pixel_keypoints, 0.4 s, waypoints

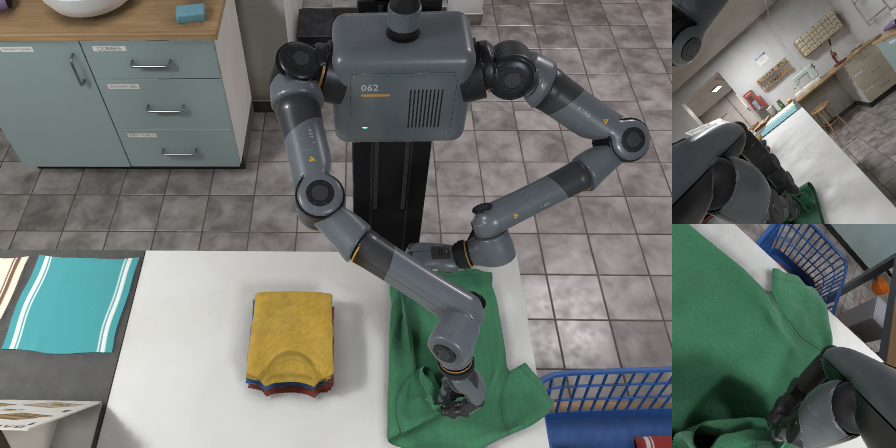R 220 350 1288, -42 61 67, 90 40 19, 0, tips 15 42 124, 24 51 125, 6 52 127, -13 47 121. L 160 109 1484, -45 53 72, 89 29 35, 0, tips 16 -39 124, 24 -53 126, 6 -52 126, -13 -47 121. Base. Camera 1284, -3 -60 -80

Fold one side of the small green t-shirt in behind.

R645720505606758504614763504t506534483i498481491m500486493r500500500 L598531502572571501565568501t507460478i498525488m500515492r500500500 B500500500
